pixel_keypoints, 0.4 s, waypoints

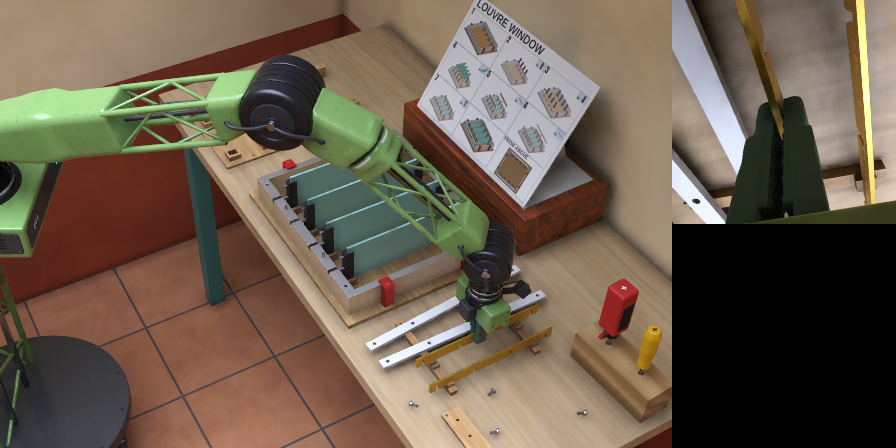R 278 230 1899, 1 73 69, 49 60 -64, 4. Base. Camera 1493, -1 -73 -69

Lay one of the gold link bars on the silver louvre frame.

R647567479639627479644635481 B500500500
